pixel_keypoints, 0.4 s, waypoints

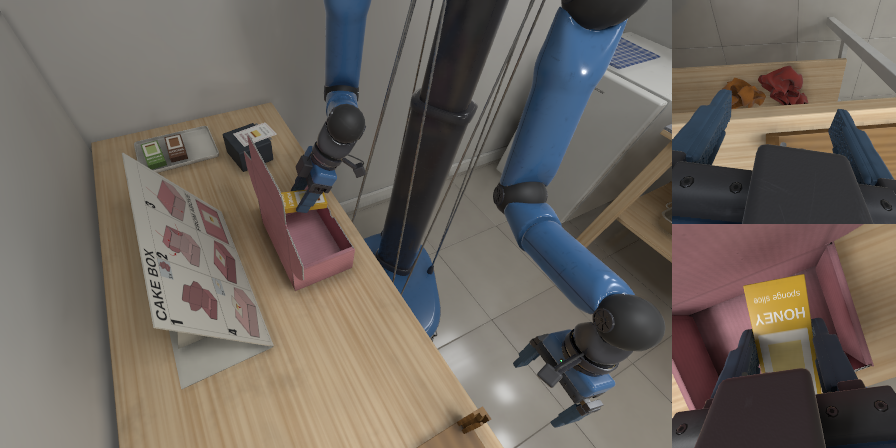R -85 -62 823, -47 61 63, -27 -78 56, 50. L 369 297 618, -13 73 67, 26 67 -69, 94. Base. Camera 745, 4 -63 -77

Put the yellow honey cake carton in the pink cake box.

R491442470477516470467486466 L743698500 B500500500
